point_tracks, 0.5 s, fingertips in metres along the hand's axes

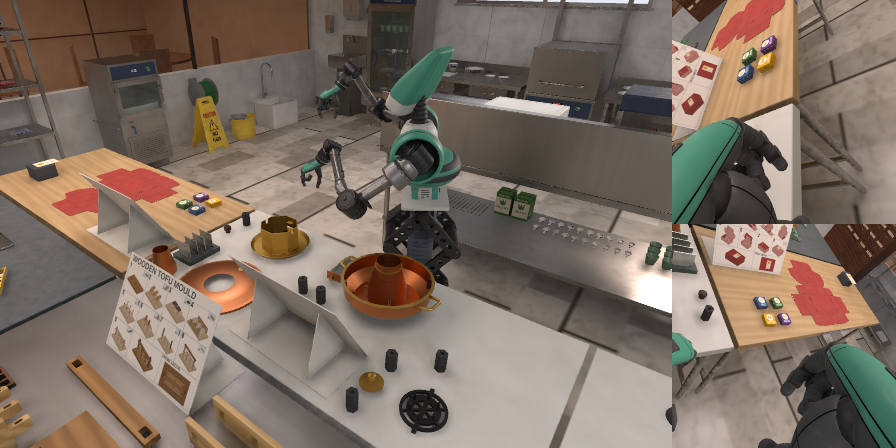R -36 -490 1998, -1 88 48, -100 1 -3, 28, tips 15 17 124, 15 77 125, 7 43 74, -10 40 66, -21 39 60. L -114 -179 2008, -1 88 48, 96 14 -23, 30, tips 15 -16 124, 15 -78 125, 6 -43 75, -10 -40 66, -22 -39 59. Base. Camera 981, 0 -88 -48
0: (327.0, 87.4, 1.940)
1: (332.4, 114.6, 1.999)
2: (321.7, 114.6, 1.998)
3 thumb: (0.015, 0.017, 0.124)
4 index: (0.015, 0.077, 0.125)
5 middle: (0.007, 0.043, 0.074)
6 ring: (-0.010, 0.040, 0.066)
7 little: (-0.021, 0.039, 0.060)
10: (309.5, 158.6, 1.950)
11: (315.1, 184.3, 2.002)
12: (304.7, 183.0, 2.014)
13 thumb: (0.015, -0.016, 0.124)
14 index: (0.015, -0.078, 0.125)
15 middle: (0.006, -0.043, 0.075)
16 ring: (-0.010, -0.040, 0.066)
17 little: (-0.022, -0.039, 0.059)
base: (0.000, 0.000, 0.000)

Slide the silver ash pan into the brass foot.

0: (327.1, 87.4, 1.939)
1: (332.6, 114.6, 1.998)
2: (321.8, 114.6, 1.997)
4 index: (0.015, 0.076, 0.125)
6 ring: (-0.010, 0.040, 0.065)
7 little: (-0.021, 0.039, 0.059)
10: (313.3, 169.9, 1.872)
11: (317.5, 196.9, 1.921)
12: (308.6, 193.4, 1.946)
13 thumb: (0.015, -0.015, 0.124)
15 middle: (0.006, -0.043, 0.074)
16 ring: (-0.010, -0.040, 0.065)
17 little: (-0.021, -0.039, 0.059)
base: (0.000, 0.000, -0.001)
